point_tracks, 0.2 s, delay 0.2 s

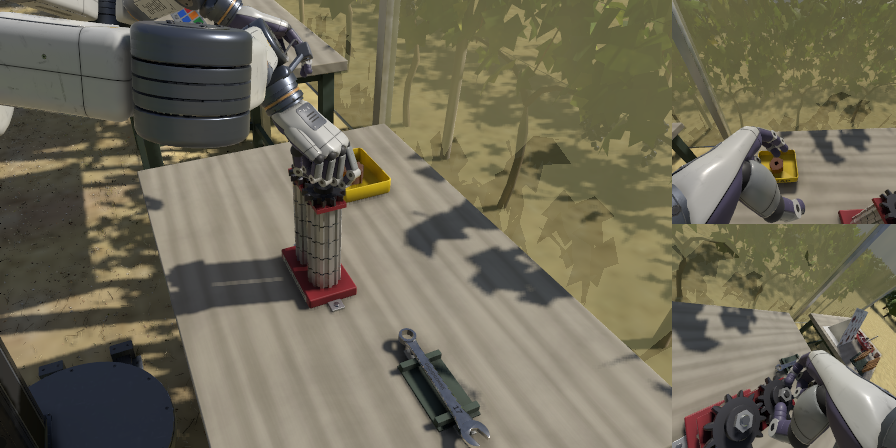R -19 -59 836, -2 79 61, 87 31 -38, 14, tips 18 26 106, 17 67 108, 7 43 68, -10 41 60, -22 40 53. L -92 -279 998, 35 93 14, -78 37 -50, 69, tips 15 -5 124, 24 -89 126, 6 -89 125, -10 -40 66, -21 -39 59. Base. Camera 677, 1 -79 -61
0: (323.0, 114.2, 0.763)
1: (313.3, 181.9, 0.842)
2: (332.3, 188.0, 0.829)
3: (0.018, 0.026, 0.106)
4: (0.017, 0.067, 0.108)
5: (0.007, 0.043, 0.068)
6: (-0.010, 0.041, 0.060)
7: (-0.022, 0.040, 0.053)
10: (261.8, 9.3, 0.980)
11: (265.5, 78.4, 0.976)
12: (304.9, 67.3, 1.020)
13: (0.015, -0.005, 0.124)
14: (0.024, -0.089, 0.126)
15: (0.006, -0.089, 0.125)
16: (-0.010, -0.040, 0.066)
17: (-0.021, -0.039, 0.059)
base: (0.000, 0.000, 0.000)

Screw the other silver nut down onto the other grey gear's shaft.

0: (324.1, 114.1, 0.762)
1: (314.1, 187.1, 0.830)
2: (333.5, 182.5, 0.841)
3: (0.018, 0.027, 0.106)
4: (0.017, 0.066, 0.108)
5: (0.007, 0.044, 0.074)
6: (-0.009, 0.041, 0.065)
7: (-0.021, 0.039, 0.057)
10: (261.5, 9.2, 0.979)
11: (265.3, 78.5, 0.975)
12: (304.7, 67.3, 1.019)
14: (0.024, -0.089, 0.125)
17: (-0.021, -0.039, 0.058)
